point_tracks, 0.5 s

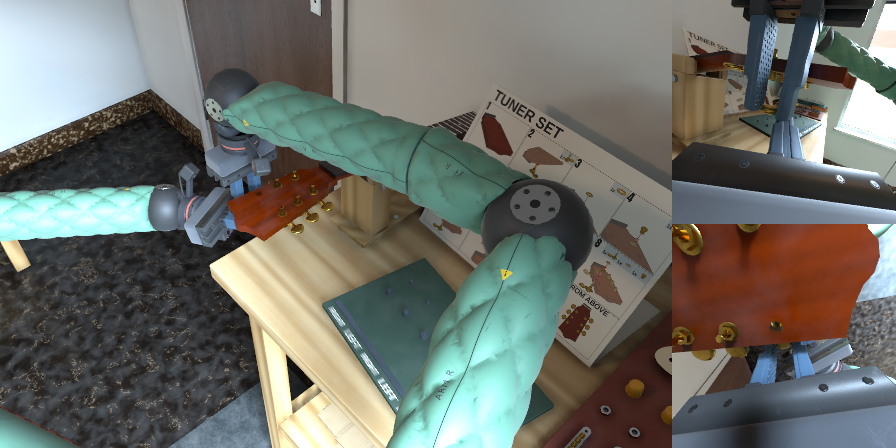R -155 -45 1104, 0 71 71, -73 49 -48, 21. L -135 0 1104, 90 15 -42, -41 65 -64, 0. Base. Camera 1719, -1 -70 -71
0: (239.0, 143.0, 1.019)
1: (255.7, 192.1, 1.114)
2: (236.9, 203.1, 1.094)
10: (202.5, 213.2, 1.154)
11: (255.1, 226.6, 1.098)
12: (260.7, 219.1, 1.111)
base: (0.000, 0.000, 0.000)

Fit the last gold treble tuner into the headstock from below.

0: (243.7, 145.7, 1.014)
1: (255.5, 197.7, 1.104)
2: (246.2, 203.2, 1.094)
10: (202.4, 213.1, 1.154)
11: (255.1, 226.5, 1.098)
12: (260.6, 219.0, 1.110)
